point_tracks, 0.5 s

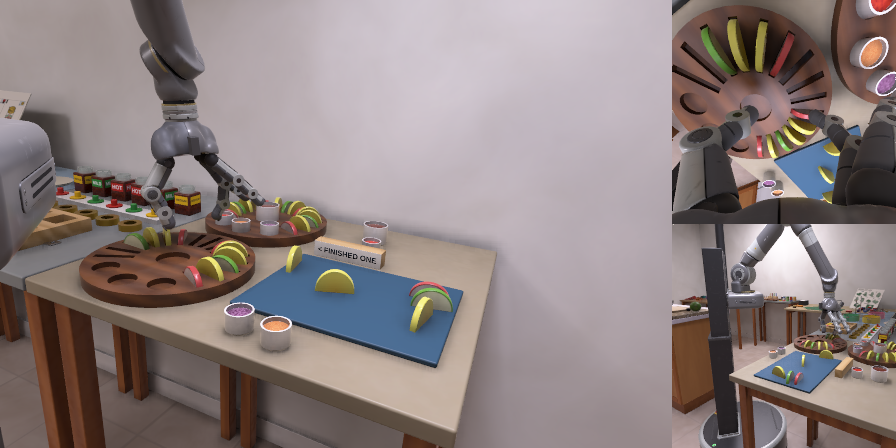R -273 -20 807, 1 94 33, 81 -20 54, 69, tips 0 -47 176, 30 122 160, 0 45 178, -30 124 157. Base. Camera 333, 7 -95 -29
0: (184.3, 149.9, 0.768)
1: (168.4, 217.2, 0.783)
2: (214.8, 208.6, 0.831)
3: (0.000, -0.047, 0.176)
4: (0.030, 0.122, 0.160)
5: (0.000, 0.045, 0.178)
6: (-0.030, 0.124, 0.157)
base: (0.000, 0.000, 0.000)

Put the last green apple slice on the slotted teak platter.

0: (255.4, 159.0, 0.728)
1: (234.3, 227.9, 0.750)
2: (283.7, 222.6, 0.778)
4: (0.030, 0.126, 0.156)
6: (-0.030, 0.124, 0.158)
